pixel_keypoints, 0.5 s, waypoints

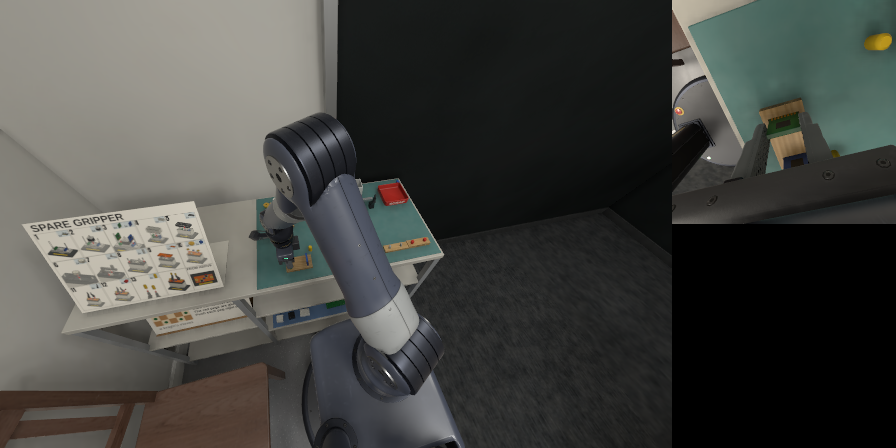R -161 124 772, -1 62 78, -22 -77 60, 35. Base. Head -13 52. Camera 732, 1 -62 -79

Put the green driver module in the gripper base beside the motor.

R467491432470529454470522428 B500500500
